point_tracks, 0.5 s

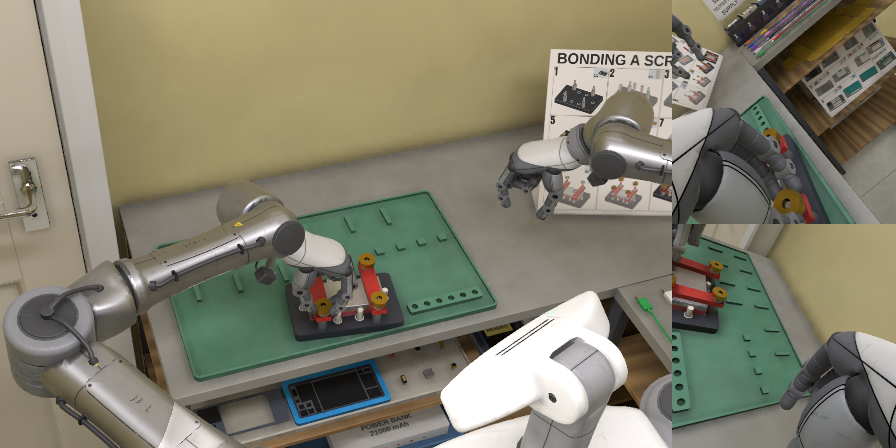R 310 -29 1567, -5 72 70, -90 -34 28, 27, tips 14 21 134, 16 81 135, 7 47 80, -11 43 71. L -19 126 1489, -3 72 69, -97 14 -20, 17, tips 16 -33 133, 27 -65 135, 7 -68 135, -11 -46 60. Base. Camera 2049, 5 -72 -69
0: (538.0, 149.5, 1.484)
1: (536.7, 210.4, 1.561)
2: (509.8, 200.9, 1.574)
3: (0.014, 0.021, 0.134)
4: (0.016, 0.081, 0.135)
5: (0.007, 0.047, 0.080)
6: (-0.011, 0.043, 0.071)
10: (324.7, 249.9, 1.406)
11: (311.1, 305.7, 1.486)
12: (334.2, 301.9, 1.493)
13: (0.016, -0.033, 0.133)
14: (0.027, -0.065, 0.135)
15: (0.007, -0.068, 0.135)
16: (-0.011, -0.046, 0.060)
base: (0.000, 0.000, 0.000)

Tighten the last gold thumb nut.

0: (538.1, 149.5, 1.484)
1: (541.3, 212.0, 1.559)
2: (505.4, 199.4, 1.576)
3: (0.011, 0.010, 0.134)
4: (0.016, 0.092, 0.136)
5: (0.007, 0.047, 0.079)
10: (325.0, 248.7, 1.405)
11: (311.1, 304.5, 1.485)
12: (335.0, 300.2, 1.493)
13: (0.016, -0.032, 0.133)
14: (0.025, -0.066, 0.135)
16: (-0.011, -0.046, 0.061)
